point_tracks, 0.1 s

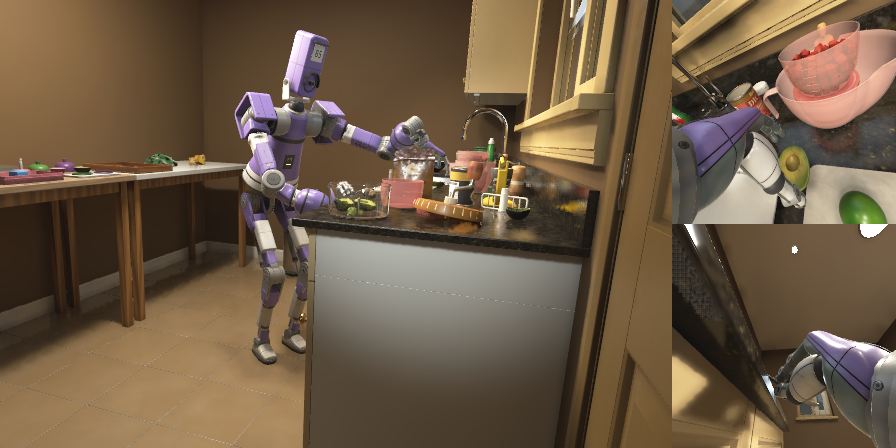R 53 -113 1592, 31 18 -93, -28 -92 -27, 0, tips 15 38 124, 21 51 126, 4 51 124, -13 49 123. L 422 -211 1853, -2 100 6, -98 -1 -18, 87, tips 15 4 125, 24 -98 125, 6 -98 125, -10 -40 66. Base. Camera 1099, 4 -98 -19
0: (339.0, 188.3, 1.704)
1: (350.4, 194.5, 1.595)
2: (348.9, 189.3, 1.589)
3: (0.015, 0.038, 0.124)
4: (0.021, 0.051, 0.126)
5: (0.004, 0.051, 0.124)
6: (-0.013, 0.049, 0.123)
10: (435.9, 144.2, 1.846)
11: (423.1, 172.5, 1.843)
12: (447.0, 173.2, 1.862)
13: (0.015, 0.004, 0.125)
14: (0.024, -0.098, 0.125)
15: (0.006, -0.098, 0.125)
16: (-0.010, -0.040, 0.066)
base: (0.000, 0.000, 0.000)

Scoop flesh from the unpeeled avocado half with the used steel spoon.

0: (338.7, 187.3, 1.703)
1: (350.1, 193.4, 1.594)
2: (348.6, 188.2, 1.589)
3: (0.016, 0.049, 0.120)
4: (0.020, 0.043, 0.123)
5: (0.004, 0.050, 0.124)
6: (-0.012, 0.046, 0.121)
10: (435.8, 145.1, 1.845)
11: (423.0, 173.5, 1.842)
12: (446.9, 174.1, 1.862)
13: (0.015, 0.005, 0.125)
14: (0.024, -0.097, 0.125)
16: (-0.010, -0.040, 0.067)
